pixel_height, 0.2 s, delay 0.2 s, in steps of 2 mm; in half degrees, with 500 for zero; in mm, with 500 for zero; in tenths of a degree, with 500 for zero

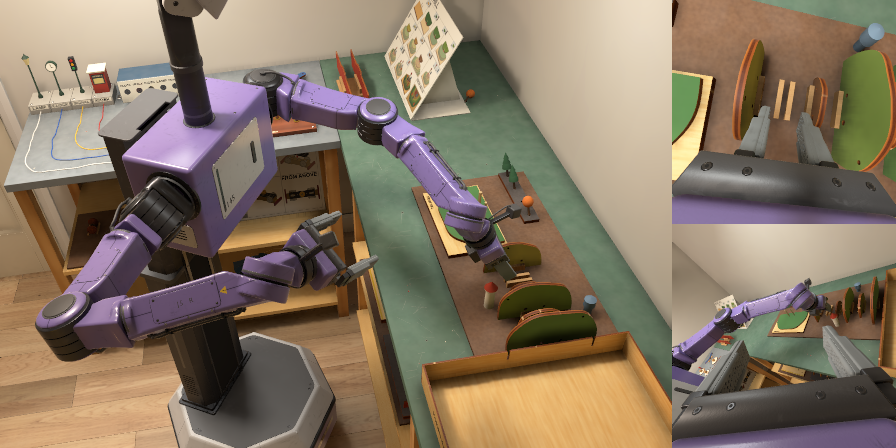R -22 828 876, 63 31 71, 59 40 -70, 94. L 320 1135 1091, 50 86 8, 15 0 -99, 36. Base. Camera 2053, -4 67 74, 100 6 0

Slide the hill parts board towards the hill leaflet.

R350240612 L508270451500500500500 B500500500
